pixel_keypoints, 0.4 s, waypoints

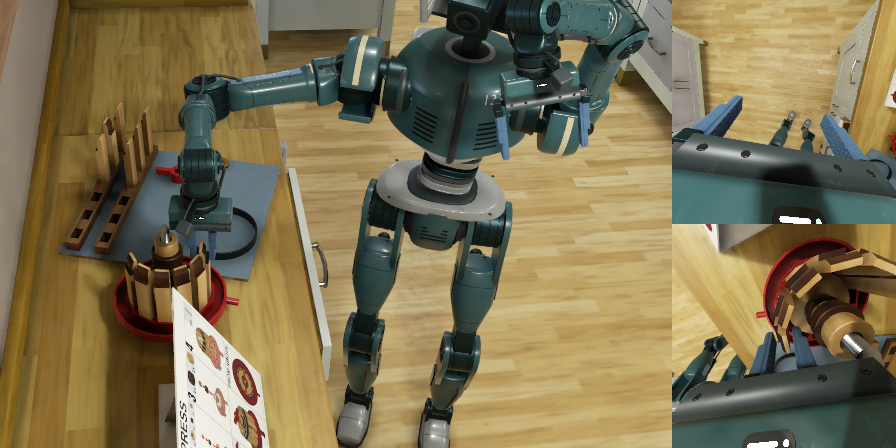R -252 52 1601, -7 74 67, -100 -4 -6, 24. L 324 -125 1317, 19 86 47, -98 16 11, 110. Base. Camera 2239, 7 -74 -67

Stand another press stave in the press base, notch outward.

R364444484 L699271500 B500500500
